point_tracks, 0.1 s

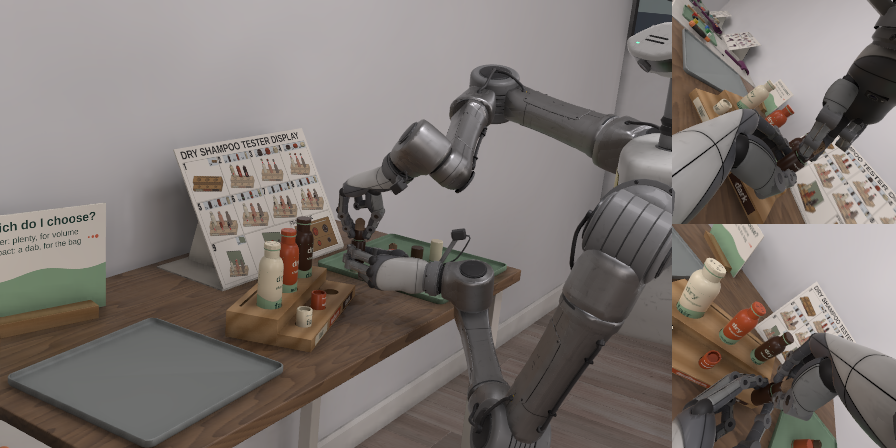R 45 13 1728, -3 85 53, -88 -27 38, 11, tips 16 36 133, 26 62 135, 6 64 135, -11 46 60. L 47 55 1736, -57 -26 78, 82 -10 56, 20, tips 16 -32 134, 25 -68 136, 8 -69 135, -11 -47 60. Base. Camera 1497, 7 -96 -28
0: (361.2, 175.2, 1.664)
1: (365.7, 231.8, 1.722)
2: (351.2, 227.4, 1.734)
3: (0.016, 0.036, 0.133)
4: (0.026, 0.062, 0.135)
5: (0.006, 0.064, 0.135)
6: (-0.011, 0.046, 0.060)
10: (397.7, 269.5, 1.642)
11: (367.3, 249.9, 1.747)
12: (350.6, 252.4, 1.724)
13: (0.016, -0.032, 0.134)
14: (0.025, -0.068, 0.136)
15: (0.008, -0.069, 0.135)
16: (-0.011, -0.047, 0.060)
base: (0.000, 0.000, 0.000)

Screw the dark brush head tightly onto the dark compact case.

0: (358.9, 175.6, 1.662)
1: (363.0, 231.3, 1.722)
2: (354.1, 228.1, 1.732)
3: (0.015, 0.055, 0.126)
4: (0.024, 0.053, 0.132)
5: (0.006, 0.056, 0.131)
10: (397.9, 269.4, 1.642)
11: (364.4, 250.3, 1.743)
12: (354.0, 251.9, 1.728)
13: (0.017, -0.068, 0.118)
14: (0.022, -0.048, 0.128)
15: (0.006, -0.052, 0.127)
16: (-0.011, -0.046, 0.061)
